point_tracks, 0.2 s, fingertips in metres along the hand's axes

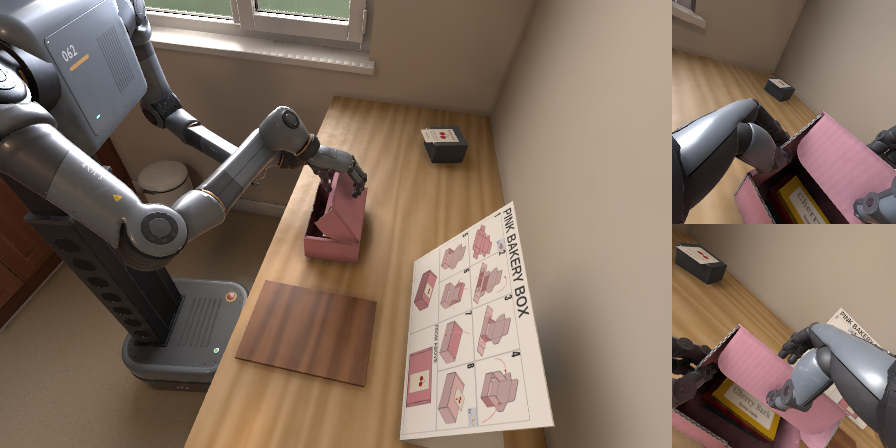R 18 -96 889, 16 68 72, 98 -6 -16, 54, tips 16 10 123, 26 79 125, 6 81 124, -15 77 121. L 1 -138 992, 74 67 1, -55 61 -57, 0, tips 15 -37 123, 24 -53 126, 6 -52 124, -13 -48 120. Base. Camera 1605, 3 -67 -74
0: (334.5, 145.8, 0.802)
1: (328.0, 186.5, 0.895)
2: (356.7, 184.1, 0.883)
3 thumb: (0.016, 0.010, 0.123)
4 index: (0.026, 0.079, 0.125)
5 middle: (0.006, 0.081, 0.124)
6 ring: (-0.015, 0.077, 0.121)
10: (304.0, 145.7, 0.991)
11: (333.5, 176.2, 0.986)
12: (337.4, 172.4, 0.997)
13 thumb: (0.015, -0.037, 0.123)
14 index: (0.024, -0.053, 0.126)
15 middle: (0.006, -0.052, 0.124)
16 ring: (-0.013, -0.048, 0.120)
base: (0.000, 0.000, 0.000)

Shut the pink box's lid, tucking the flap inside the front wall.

0: (336.2, 146.9, 0.804)
1: (333.4, 187.1, 0.894)
2: (354.3, 185.4, 0.885)
3 thumb: (0.017, 0.018, 0.123)
4 index: (0.026, 0.075, 0.125)
5 middle: (0.006, 0.077, 0.124)
6 ring: (-0.015, 0.073, 0.121)
10: (304.9, 148.7, 0.998)
11: (333.5, 179.7, 0.994)
12: (337.4, 176.0, 1.006)
13 thumb: (0.020, -0.065, 0.111)
14 index: (0.022, -0.033, 0.117)
15 middle: (0.006, -0.045, 0.121)
16 ring: (-0.013, -0.047, 0.119)
